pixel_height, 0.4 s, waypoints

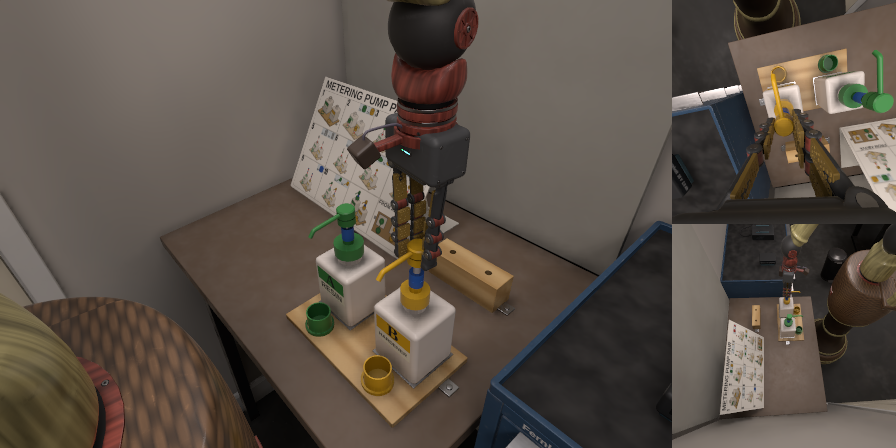R 83 374 444, 0 100 0, -49 0 87, 28. Base. Camera 610, -5 59 80, 100 8 0

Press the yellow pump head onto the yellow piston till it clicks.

R417250229500500500490 B500500500
